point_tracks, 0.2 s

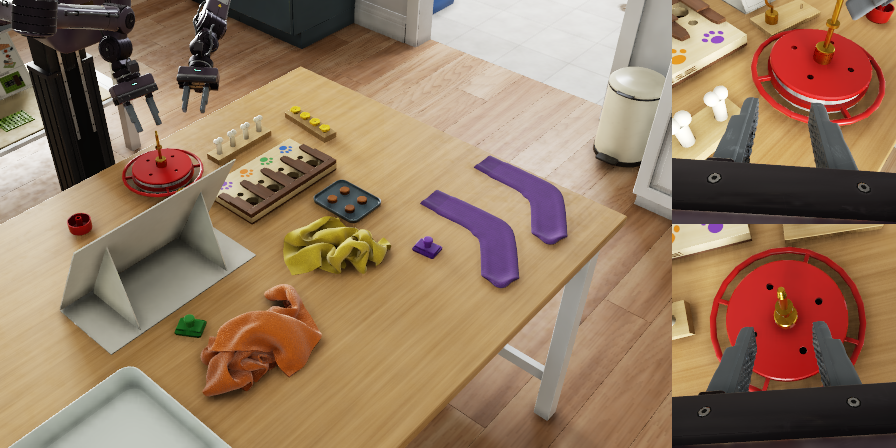R -489 -260 2119, 36 91 18, -78 40 -48, 44. L -393 -321 2241, -7 91 -41, -100 -6 5, 39. Base. Camera 2112, 0 -77 -64
0: (128.7, 79.7, 2.097)
1: (158.2, 119.1, 2.134)
2: (136.4, 127.5, 2.104)
10: (198.8, 70.4, 2.290)
11: (182.1, 106.1, 2.242)
12: (203.3, 107.2, 2.239)
base: (0.000, 0.000, 0.000)

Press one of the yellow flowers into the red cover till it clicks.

0: (128.9, 79.8, 2.097)
1: (158.4, 119.2, 2.135)
2: (136.6, 127.6, 2.104)
10: (212.9, 69.4, 2.291)
11: (201.9, 106.7, 2.245)
12: (222.6, 106.5, 2.248)
